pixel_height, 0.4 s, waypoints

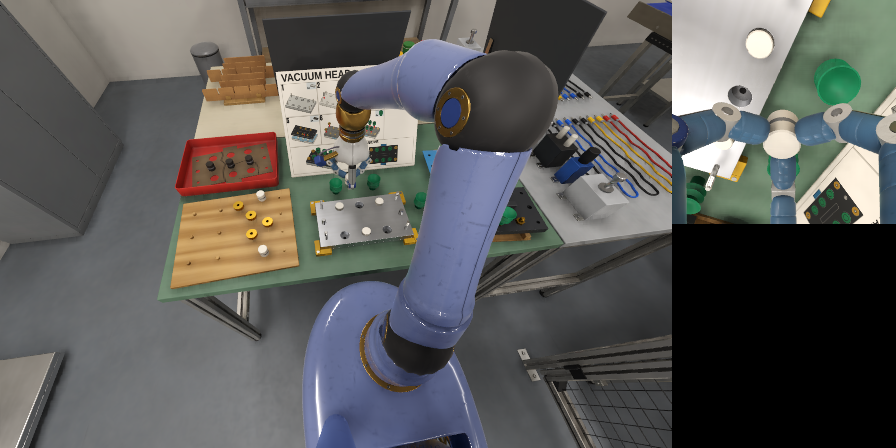R 37 535 492, 0 100 1, -6 -1 100, 19, tips 0 -19 132, 15 8 132, -15 8 132. Base. Head -9 57. Camera 635, 0 84 54, 100 0 0

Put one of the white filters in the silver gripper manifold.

R348178100500500500485t500504498i494497496m505497497 B502463500 E500499
